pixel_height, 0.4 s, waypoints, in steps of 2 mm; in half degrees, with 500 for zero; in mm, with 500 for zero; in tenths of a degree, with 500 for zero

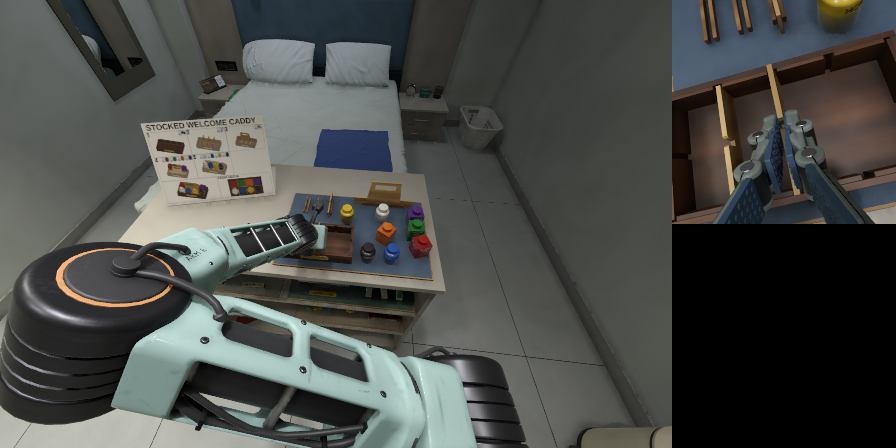R -63 636 480, 7 81 58, 99 0 -12, 4. Base. Camera 1479, 0 76 65, 100 0 0

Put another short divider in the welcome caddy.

R316239416500500500496 B500500500
